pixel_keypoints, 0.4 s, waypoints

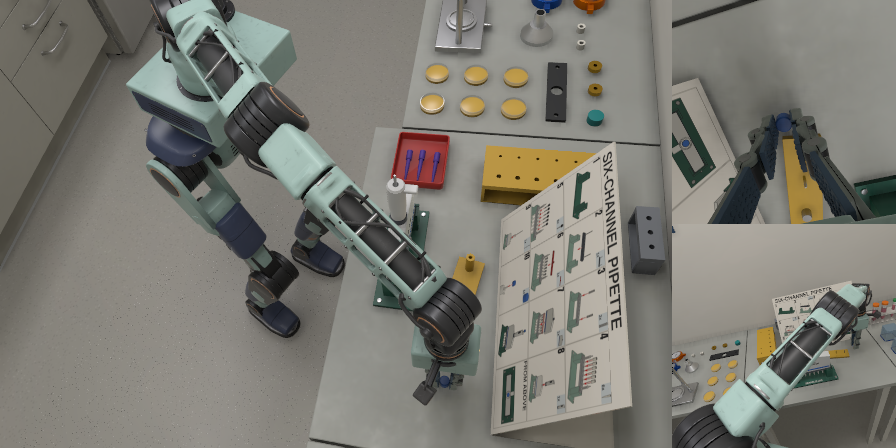R 183 259 1030, 14 52 84, -97 -10 22, 17. Base. Camera 1079, -13 -52 -85

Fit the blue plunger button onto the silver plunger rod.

R591567441601620448582616446 B500500500
